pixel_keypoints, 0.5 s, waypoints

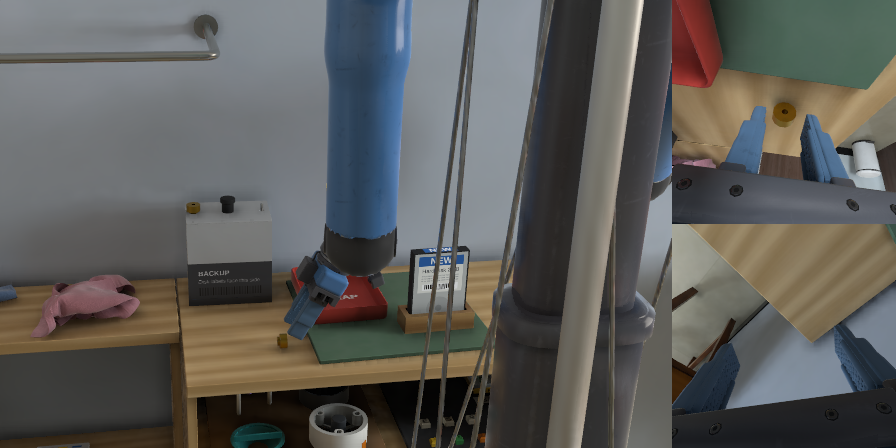R 445 -63 1836, -3 88 46, -93 -20 32, 94. L -68 171 1650, -51 83 24, 17 37 -91, 36. Base. Camera 813, 3 -93 -37

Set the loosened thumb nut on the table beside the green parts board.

R742361500 L505570504465660501460637501 B500500500
